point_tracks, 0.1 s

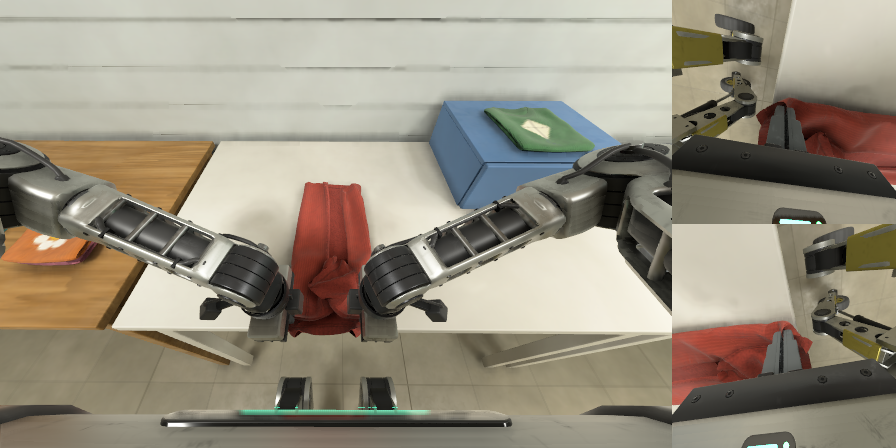R 58 182 444, -7 57 82, -2 82 -57, 2. L -94 182 443, 7 57 82, 1 -82 57, 2. Base. Head 0 52. Camera 1276, 0 -62 -78
0: (378.0, 297.1, 0.345)
1: (363.9, 309.2, 0.450)
2: (364.6, 321.1, 0.437)
10: (268.3, 296.7, 0.345)
11: (288.2, 309.2, 0.450)
12: (286.7, 321.1, 0.437)
base: (0.000, 0.000, 0.000)
head: (0.001, 0.900)

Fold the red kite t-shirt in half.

0: (379.3, 284.3, 0.335)
1: (364.7, 300.5, 0.439)
2: (365.4, 312.1, 0.426)
10: (266.3, 283.9, 0.335)
11: (287.0, 300.5, 0.439)
12: (285.5, 312.0, 0.426)
